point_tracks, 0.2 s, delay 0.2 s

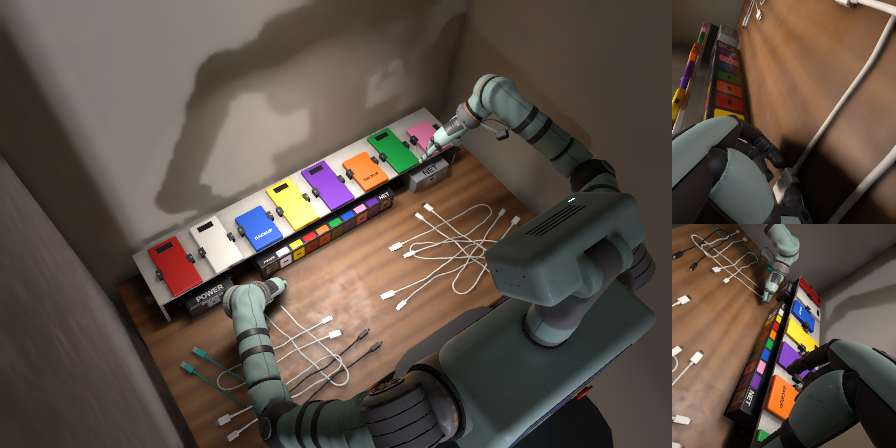R 251 -166 1337, -5 47 88, -94 27 -20, 61, tips 13 -11 103, 13 89 104, 5 37 62. L -166 181 1396, -24 33 91, -70 60 -40, 12, tips 14 -22 90, 14 -57 91, 5 -37 63. Base. Camera 2074, 2 -54 -84
0: (450.0, 123.5, 1.231)
1: (453.2, 150.7, 1.345)
2: (423.2, 158.8, 1.328)
3: (0.013, -0.011, 0.103)
4: (0.013, 0.089, 0.104)
5: (0.005, 0.037, 0.062)
10: (276.3, 283.2, 1.286)
11: (264.9, 298.3, 1.389)
12: (274.3, 290.1, 1.402)
13: (0.014, -0.022, 0.090)
14: (0.014, -0.057, 0.091)
15: (0.005, -0.037, 0.063)
base: (0.000, 0.000, 0.000)

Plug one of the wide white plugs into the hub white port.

0: (450.0, 123.5, 1.231)
1: (453.0, 150.7, 1.345)
2: (423.1, 158.8, 1.328)
3: (0.013, -0.010, 0.103)
4: (0.014, 0.089, 0.104)
5: (0.005, 0.037, 0.063)
10: (276.2, 283.7, 1.287)
11: (265.8, 298.0, 1.392)
12: (273.2, 291.5, 1.402)
13: (0.015, -0.027, 0.090)
14: (0.015, -0.052, 0.092)
